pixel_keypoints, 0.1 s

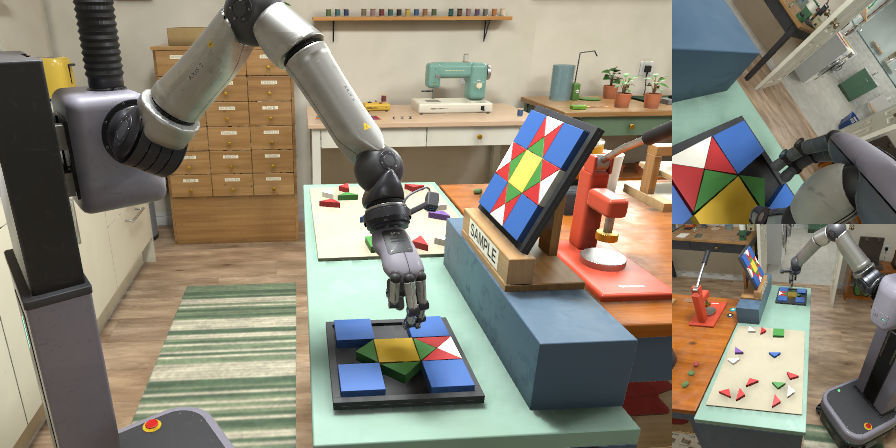R 95 120 741, 0 93 36, 23 35 -91, 35, tips 13 15 104, 20 63 106, 6 63 105, -8 33 56. Base. Camera 1269, 0 -93 -36

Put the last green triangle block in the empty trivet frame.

R574449573559554566582577572t500500500i500500500m500500500r500500500 B500500500
